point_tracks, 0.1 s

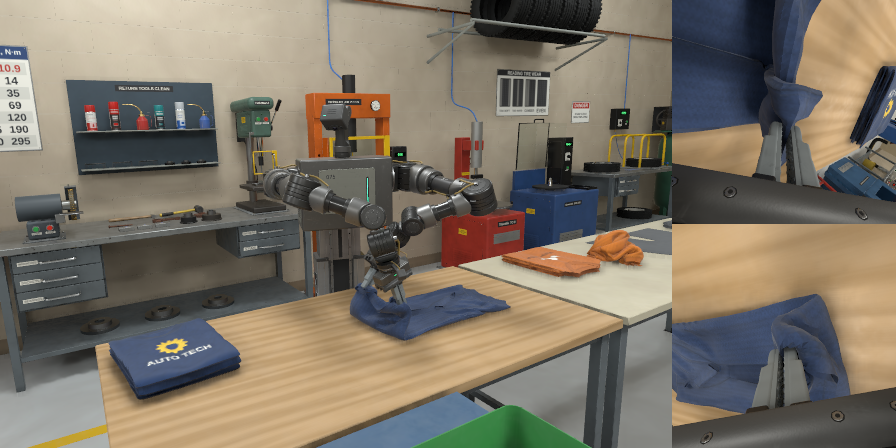R 201 238 1429, 33 88 35, -80 45 -40, 4. L 104 211 1590, -53 83 -17, -68 -53 -50, 7. Base. Camera 621, -3 -98 -19
0: (389.2, 267.4, 1.387)
1: (403.2, 298.5, 1.434)
2: (397.5, 302.5, 1.424)
10: (383.2, 255.2, 1.611)
11: (362.8, 283.0, 1.583)
12: (368.0, 286.7, 1.597)
base: (0.000, 0.000, 0.000)

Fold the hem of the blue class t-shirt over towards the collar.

0: (384.0, 268.2, 1.381)
1: (398.3, 299.6, 1.427)
2: (392.7, 303.4, 1.418)
10: (380.6, 255.7, 1.606)
11: (359.9, 283.7, 1.581)
12: (364.7, 287.1, 1.593)
base: (-0.002, 0.000, 0.029)
